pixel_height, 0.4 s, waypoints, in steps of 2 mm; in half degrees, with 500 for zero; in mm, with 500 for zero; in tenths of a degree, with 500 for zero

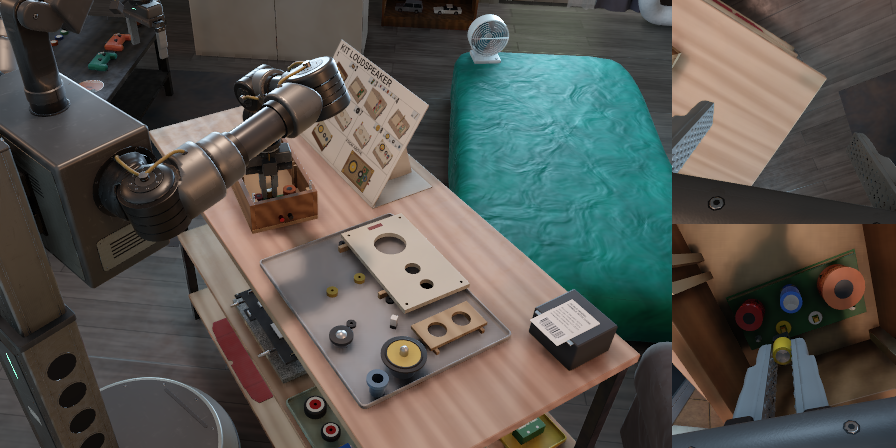R -156 1018 1348, 0 100 0, 97 0 24, 14. L -475 789 1660, 0 100 0, -74 0 68, 110. Base. Camera 1892, 0 64 77, 100 -1 0

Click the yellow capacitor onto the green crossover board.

R269198425500500500486 L148045552 B500500500
